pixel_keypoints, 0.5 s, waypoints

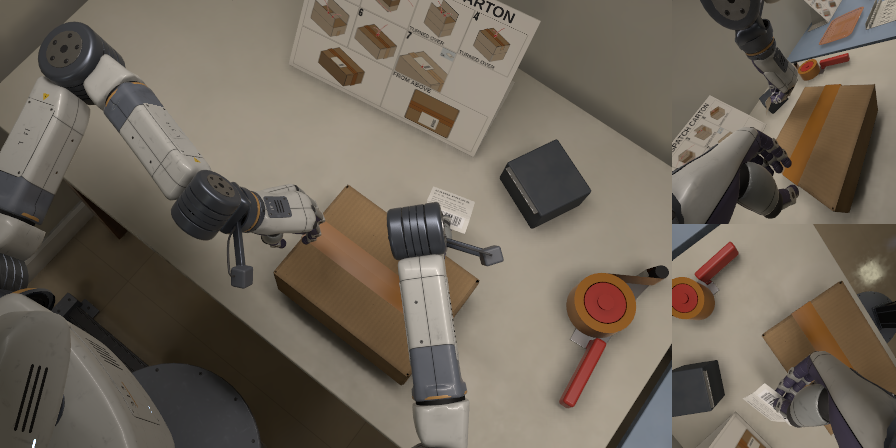R 174 0 1175, 35 -50 79, -13 81 57, 0, tips 15 43 124, 21 54 125, 4 53 125, -13 49 122, -28 51 109. L -67 23 1156, 0 33 94, -95 28 -10, 24, tips 15 -27 124, 21 -66 126, 4 -66 125, -12 -67 122, -28 -69 109. Base. Camera 1317, 0 -33 -94

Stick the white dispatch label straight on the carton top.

R586607461560541475564560475t501507497i500495498m500497498r500500500 L452482500442528500471514500t500501500i500500500m500500500r500500500l500499500 B500500500
